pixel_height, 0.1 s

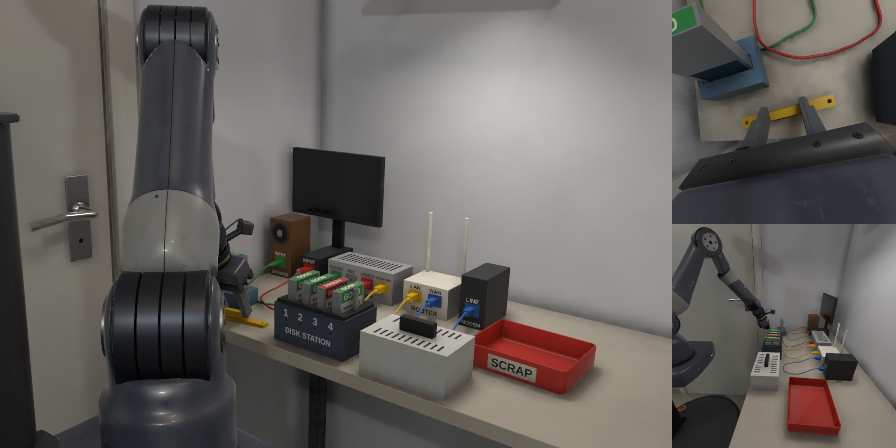R -180 434 1157, 22 87 43, 90 0 -44, 43. Camera 460, 1 23 97, 100 -3 0

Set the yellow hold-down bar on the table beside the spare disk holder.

R233306026500500500490
